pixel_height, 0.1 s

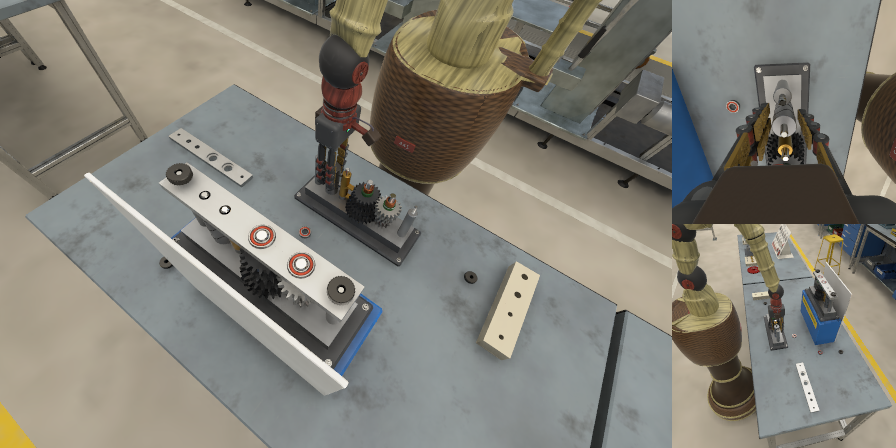R 37 559 480, 1 100 0, 58 -1 81, 45. Base. Camera 675, 7 86 51, 100 -8 0

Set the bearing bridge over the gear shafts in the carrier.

R332169123 B500500500
